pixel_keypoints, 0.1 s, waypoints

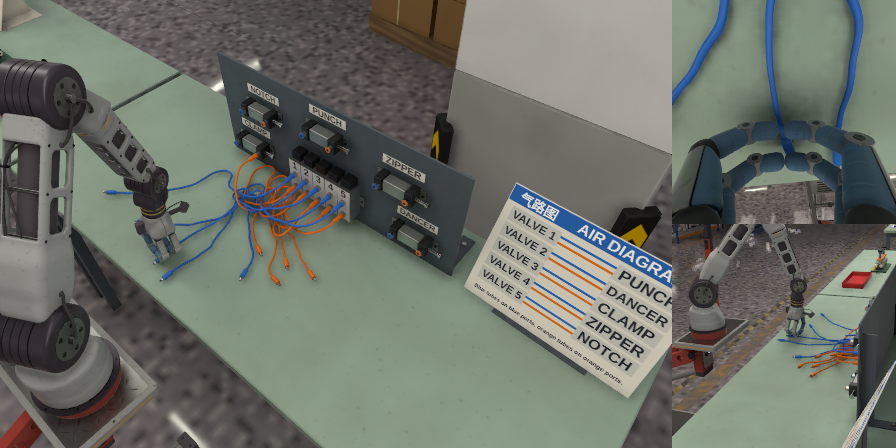R -461 77 1393, -6 73 69, 68 54 -50, 4, tips 18 -12 128, 18 8 127, -18 8 127, -18 -8 127. Base. Camera 1089, -2 -67 -74

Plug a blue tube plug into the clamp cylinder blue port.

R322497508326540509333550506t500496503i500507504m500507504r500492504 B501500500
